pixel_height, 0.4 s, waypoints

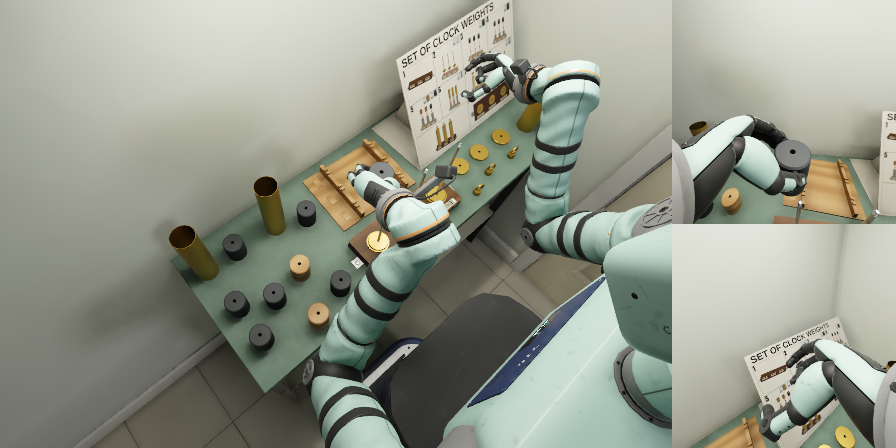R 264 544 594, -74 64 19, 25 0 97, 39, tips 13 4 96, 13 74 97, 5 36 62. L 88 567 381, 29 71 65, 92 -1 -40, 38, tips 13 -14 104, 19 -65 105, 4 -65 105. Base. Camera 866, 2 89 46, 100 -2 0

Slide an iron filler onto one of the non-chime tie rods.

R465080321500500500499t500500500i500500500m500500500 L391181296500500500485t504468489i500516497m500517495 B500500500
